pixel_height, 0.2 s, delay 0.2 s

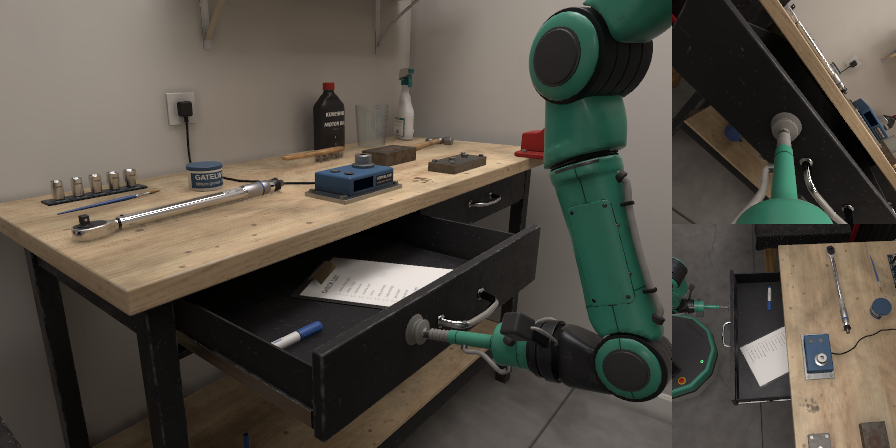R 103 350 624, -74 22 64, 24 -80 55, 0. Camera 412, 0 29 96, 100 1 0

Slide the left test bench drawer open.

R453341068497501498500
